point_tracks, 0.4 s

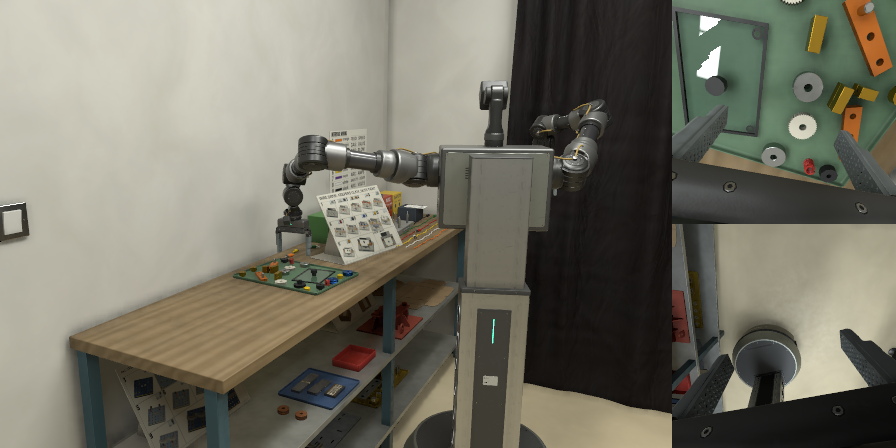R 875 -136 2377, 0 98 20, 99 3 -14, 110. L -158 100 2072, 0 98 21, -91 -8 41, 110. Base. Camera 612, 0 -98 -20
0: (541.3, 163.3, 2.352)
1: (523.5, 191.1, 2.386)
2: (555.0, 191.6, 2.368)
10: (292.1, 218.2, 2.047)
11: (277.7, 247.8, 2.099)
12: (308.2, 251.5, 2.045)
base: (0.000, 0.000, 0.000)

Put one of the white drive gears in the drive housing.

0: (541.2, 163.3, 2.353)
1: (523.4, 191.1, 2.386)
2: (555.0, 191.6, 2.368)
10: (289.7, 222.4, 2.077)
11: (279.9, 252.2, 2.119)
12: (300.8, 254.7, 2.083)
